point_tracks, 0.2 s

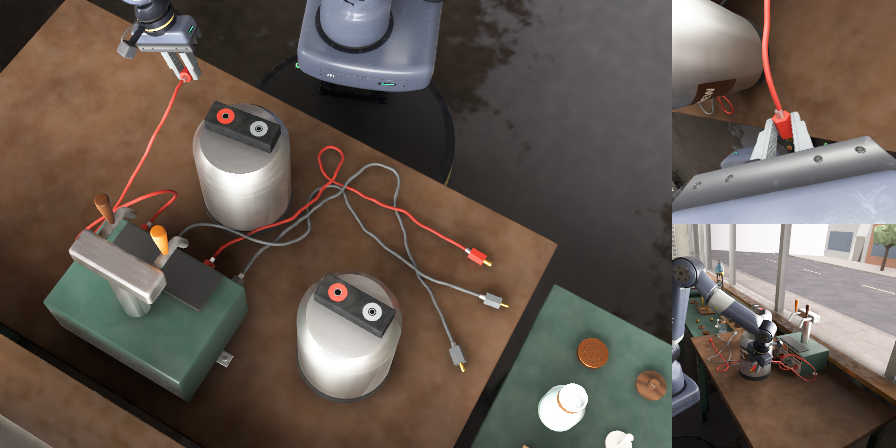R -277 -285 1689, 28 57 77, -92 -8 39, 22. Camera 1590, 3 -41 -91
0: (159.6, 22.9, 1.596)
1: (196.6, 70.9, 1.680)
2: (177.3, 70.5, 1.697)

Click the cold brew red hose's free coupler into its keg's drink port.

0: (168.1, 14.7, 1.581)
1: (203.4, 68.5, 1.652)
2: (194.0, 70.6, 1.660)
